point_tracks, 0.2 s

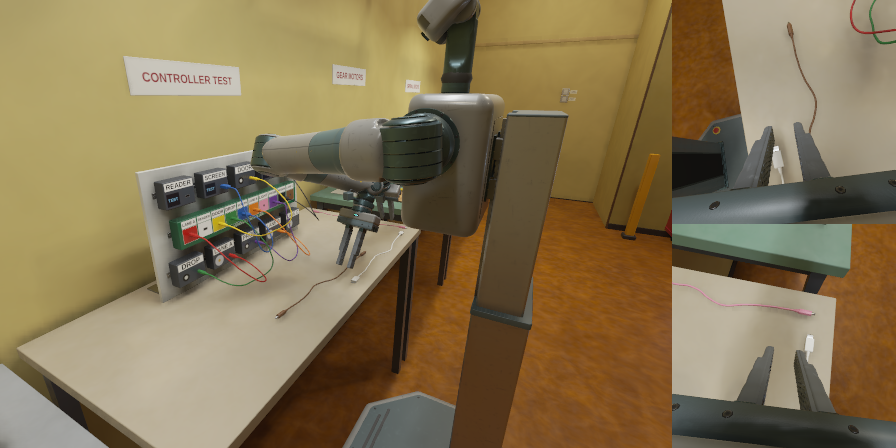R 215 -34 1448, 22 66 72, 90 16 -41, 30. L 29 122 1082, -30 95 -9, -81 -21 54, 29. Base. Camera 564, 1 -94 -35
0: (382.8, 194.3, 1.361)
1: (380.5, 214.0, 1.458)
2: (392.0, 215.7, 1.437)
10: (355.7, 225.5, 1.093)
11: (337.9, 259.8, 1.096)
12: (351.0, 264.0, 1.069)
base: (0.000, 0.000, 0.000)

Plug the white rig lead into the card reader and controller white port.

0: (395.6, 199.7, 1.382)
1: (393.2, 218.6, 1.480)
2: (404.6, 220.6, 1.457)
10: (363.8, 226.9, 1.112)
11: (347.5, 261.4, 1.111)
12: (361.4, 265.0, 1.088)
